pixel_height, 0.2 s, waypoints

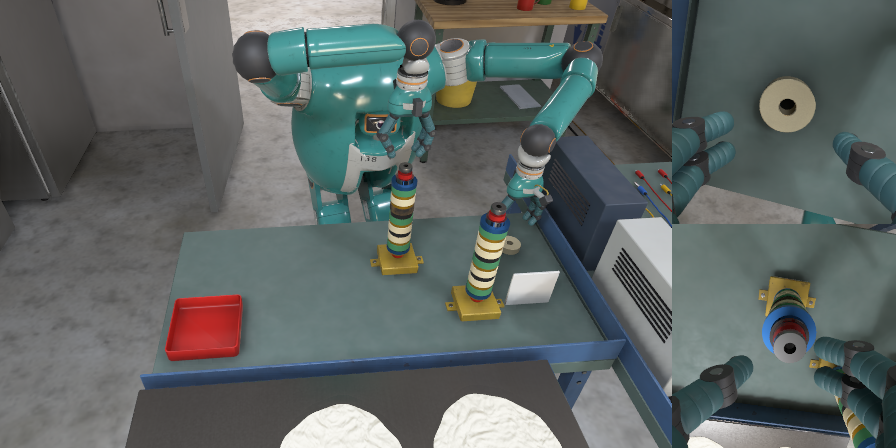R 144 581 948, -1 100 0, 96 1 28, 42, tips 0 -30 145, 12 29 147, -12 29 147. L 448 829 1005, 0 100 0, -94 0 -35, 68, tips 0 43 145, 12 -42 147, -12 -42 147. Base. Camera 913, 0 64 77, 100 1 0

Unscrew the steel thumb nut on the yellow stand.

R404151326500493500501t500500500i500500500m500500500 L514220084500500500501t500500500i500500500m500500500
